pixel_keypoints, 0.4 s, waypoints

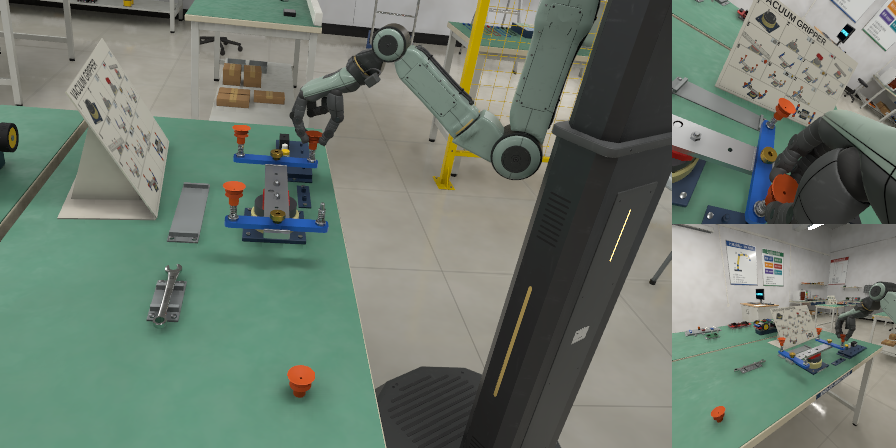R -48 -195 1323, -17 86 49, -96 -25 11, 20, tips 19 36 148, 31 73 149, 7 76 148, -14 52 67. Base. Camera 1432, 11 -87 -48

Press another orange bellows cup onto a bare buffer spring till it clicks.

R485289500483369500472365499t504537485i497482493m500482492r500500501 B500500500
